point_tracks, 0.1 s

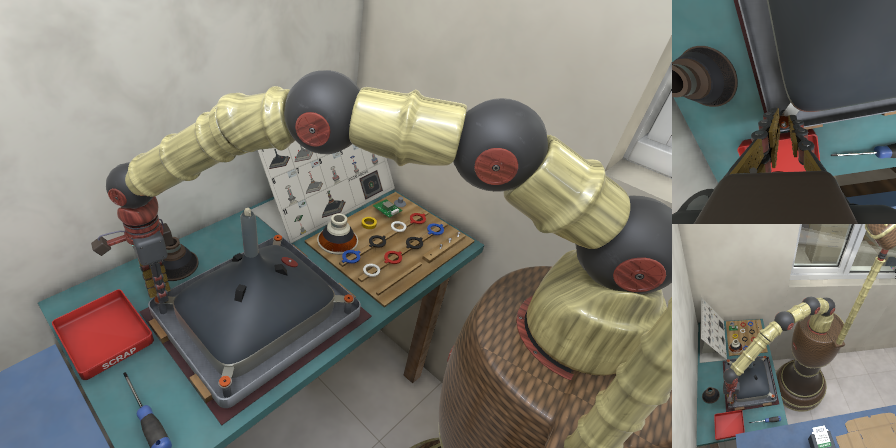R -381 146 1002, -5 77 63, 55 55 -63, 15. Base. Camera 834, 5 -77 -63
0: (148.1, 249.3, 0.926)
1: (156.8, 285.1, 1.013)
2: (161.8, 295.3, 0.991)
base: (0.000, 0.000, 0.000)

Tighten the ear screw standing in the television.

0: (147.1, 248.7, 0.926)
1: (152.0, 286.6, 1.007)
2: (164.5, 292.3, 0.997)
